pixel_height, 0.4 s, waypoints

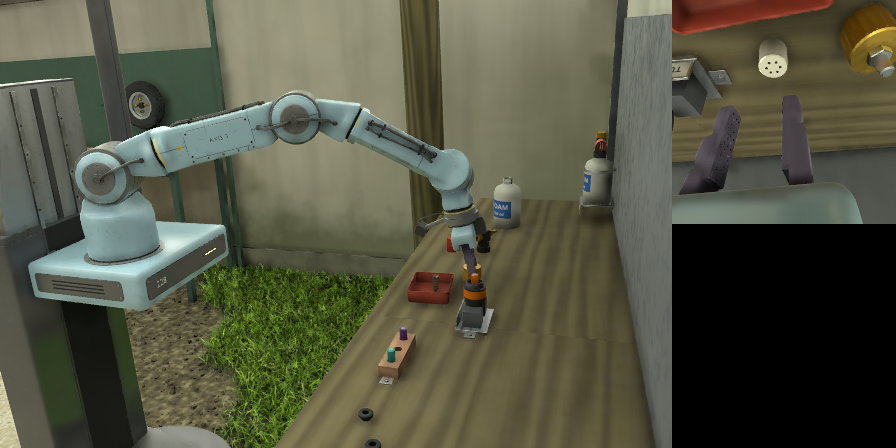R 253 461 1150, 21 98 -5, 24 0 97, 36. Base. Camera 534, -2 30 95, 100 7 0

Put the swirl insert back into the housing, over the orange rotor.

R470269049501500501500 B500500500
